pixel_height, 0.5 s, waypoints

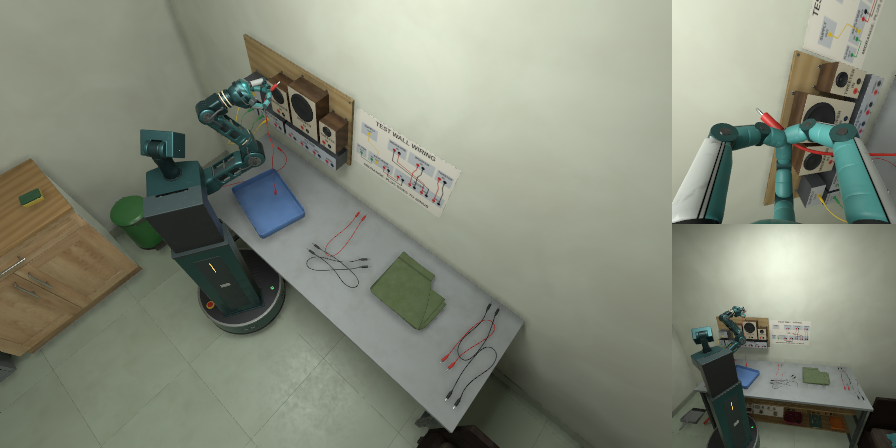R -246 866 1091, 76 33 55, -41 91 1, 0, tips 0 -5 135, 8 5 139, -8 5 138. Base. Camera 1620, 0 86 52, 100 0 0

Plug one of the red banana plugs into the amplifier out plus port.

R267081794500500500507t500511491i478487480m520489481 B500500500
